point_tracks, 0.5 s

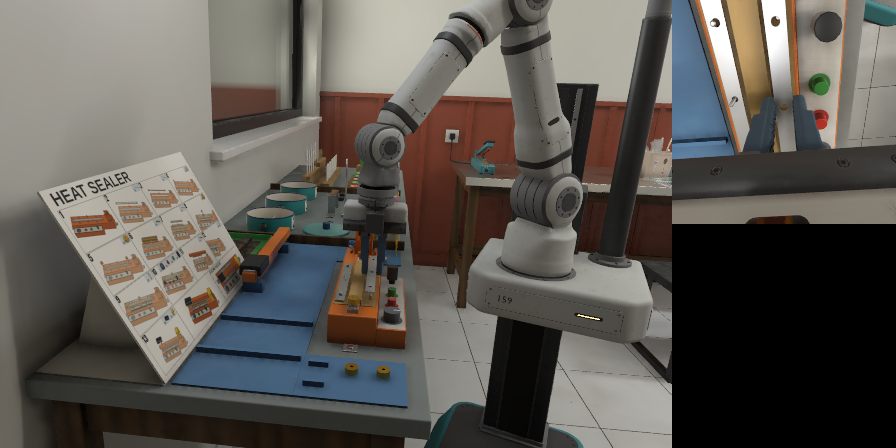R 67 79 884, -4 96 27, 99 7 -10, 15. Base. Camera 1201, 3 -96 -27
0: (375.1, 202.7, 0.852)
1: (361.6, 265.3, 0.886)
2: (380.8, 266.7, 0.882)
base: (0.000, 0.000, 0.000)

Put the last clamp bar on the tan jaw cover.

0: (376.3, 206.9, 0.856)
1: (366.3, 269.3, 0.889)
2: (377.4, 270.2, 0.887)
